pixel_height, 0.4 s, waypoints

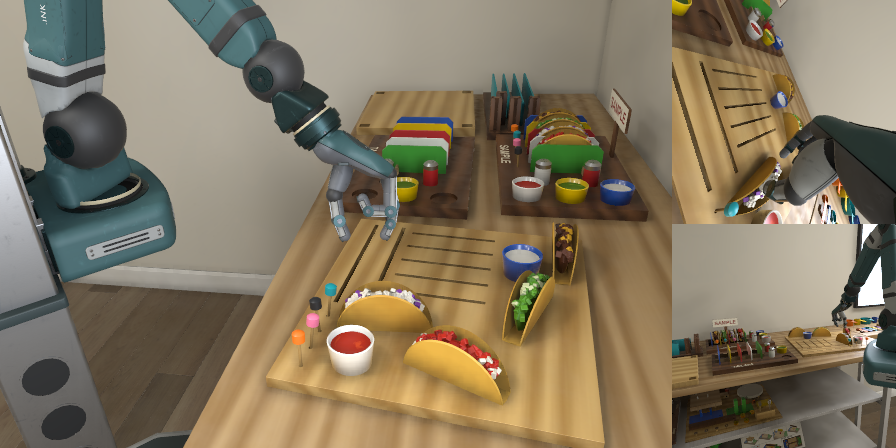R 18 360 662, -4 95 -30, 100 5 5, 24, tips 15 19 124, 15 73 126, 7 43 74. Base. Camera 495, -3 46 89, 100 6 0

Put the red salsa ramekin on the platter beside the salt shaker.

R352296094496518502501t500500500i500501500m500500500 B500500499
